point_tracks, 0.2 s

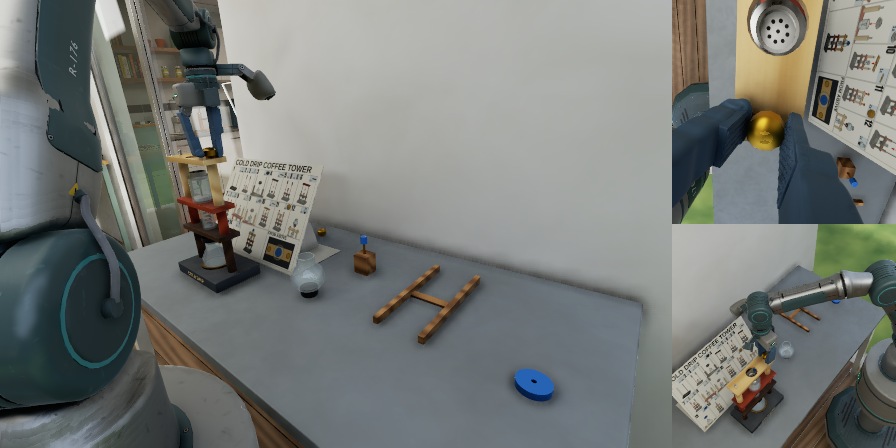R -279 -167 789, 6 94 35, 79 -26 56, 28. Base. Camera 423, -7 -94 -34
0: (204.1, 95.5, 0.747)
1: (203.9, 152.3, 0.775)
2: (224.5, 149.3, 0.802)
base: (0.000, 0.000, 0.000)

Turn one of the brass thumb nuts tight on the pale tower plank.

0: (204.3, 95.2, 0.744)
1: (206.1, 151.8, 0.779)
2: (224.2, 149.6, 0.792)
